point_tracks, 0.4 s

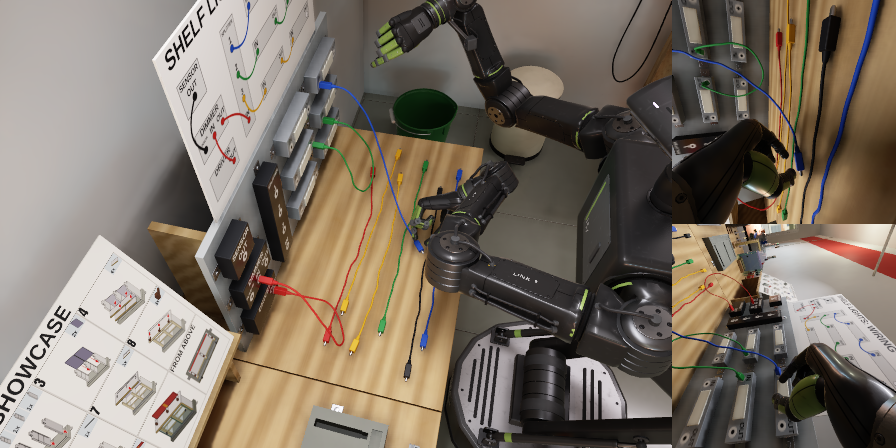R 96 -366 1196, -73 37 57, -38 48 -79, 7, tips 15 31 124, 15 63 125, 6 43 75, -10 40 66, -22 39 59. L 202 34 1250, -36 90 23, 83 43 -35, 7, tips 15 -31 123, 16 -62 124, 6 -43 73, -10 -40 66, -21 -40 59. Base. Camera 1066, -5 -60 -80
0: (421.5, 28.8, 1.127)
1: (379.5, 58.5, 1.207)
2: (375.6, 61.4, 1.185)
3: (0.015, 0.031, 0.124)
4: (0.015, 0.063, 0.125)
5: (0.006, 0.043, 0.075)
6: (-0.010, 0.040, 0.066)
7: (-0.022, 0.039, 0.059)
10: (441.9, 190.5, 1.223)
11: (426.0, 239.9, 1.246)
12: (415.9, 235.0, 1.255)
13: (0.015, -0.031, 0.123)
14: (0.016, -0.062, 0.124)
15: (0.006, -0.043, 0.073)
16: (-0.010, -0.040, 0.066)
17: (-0.021, -0.040, 0.059)
base: (0.000, 0.000, 0.000)

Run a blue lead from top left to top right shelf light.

0: (421.4, 29.0, 1.127)
1: (379.3, 58.6, 1.207)
2: (375.4, 61.6, 1.185)
3: (0.014, 0.031, 0.124)
4: (0.015, 0.063, 0.126)
7: (-0.021, 0.040, 0.059)
10: (442.0, 189.8, 1.221)
11: (427.6, 239.9, 1.243)
12: (414.7, 233.6, 1.255)
13: (0.014, -0.026, 0.124)
14: (0.015, -0.067, 0.125)
15: (0.006, -0.043, 0.074)
16: (-0.010, -0.040, 0.067)
17: (-0.021, -0.039, 0.060)
